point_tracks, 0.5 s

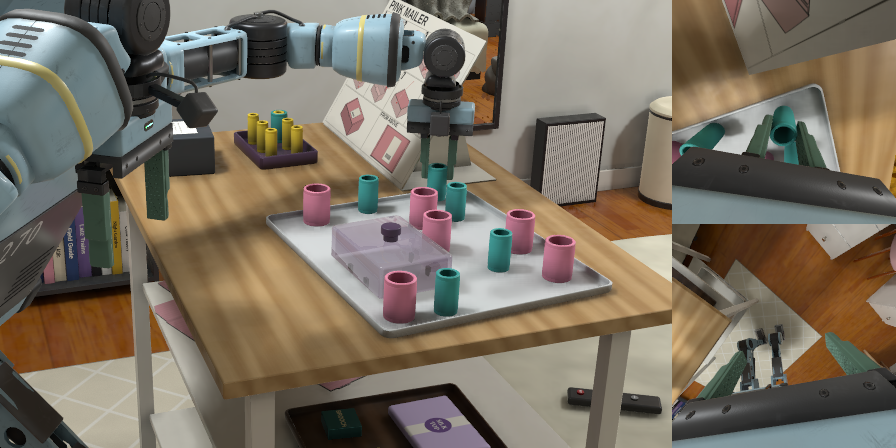R -196 5 1042, -2 92 38, -28 37 -89, 110. L 176 -92 1885, -2 92 38, 99 7 -11, 32. Base. Camera 698, 2 -92 -38
0: (122.7, 107.6, 0.996)
1: (158.4, 204.6, 1.100)
2: (98.0, 255.0, 0.984)
10: (440.5, 103.1, 1.839)
11: (451.8, 171.0, 1.882)
12: (421.6, 169.2, 1.888)
base: (0.000, 0.000, 0.000)

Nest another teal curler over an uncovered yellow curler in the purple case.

0: (122.3, 107.7, 0.995)
1: (158.1, 204.8, 1.099)
2: (97.6, 255.2, 0.984)
10: (412.7, 54.3, 1.847)
11: (424.1, 123.0, 1.890)
12: (395.4, 121.4, 1.896)
